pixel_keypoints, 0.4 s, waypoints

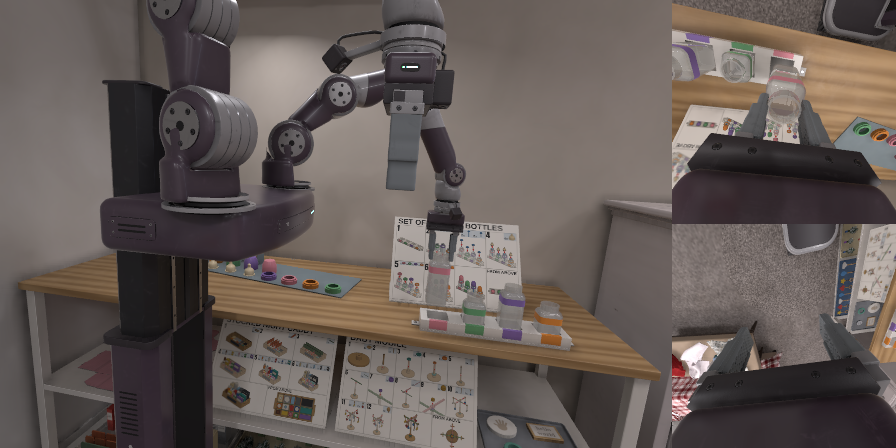R 75 -55 419, -5 98 17, 18 -16 97, 94. L 292 88 1012, -6 98 18, -98 -9 20, 43. Base. Camera 455, 5 -98 -17

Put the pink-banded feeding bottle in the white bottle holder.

R572264502563430503563425502 L610496497596558496616561498 B500499500
